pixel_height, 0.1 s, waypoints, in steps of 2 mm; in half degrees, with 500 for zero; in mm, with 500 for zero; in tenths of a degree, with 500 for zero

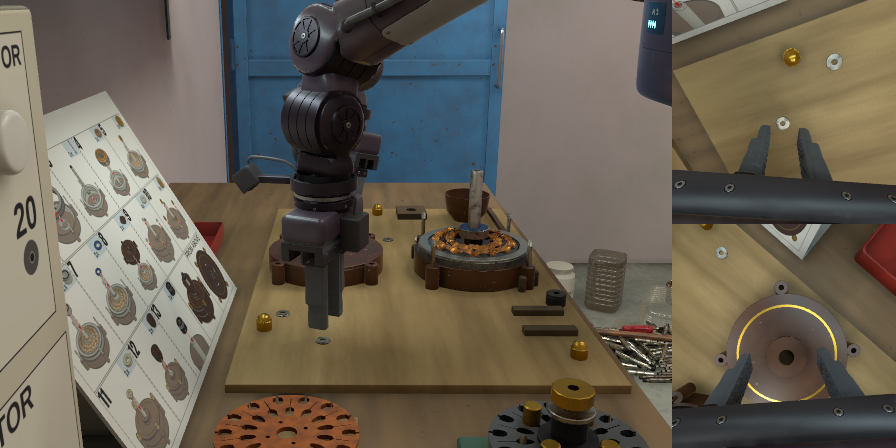R -14 286 970, -19 97 -18, -70 0 71, 68. L -12 327 738, 1 100 -1, 40 0 92, 28. Base. Camera 1214, 0 29 96, 100 0 0

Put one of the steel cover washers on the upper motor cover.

R325214464500500501500 L323310443500499501500 B500500500
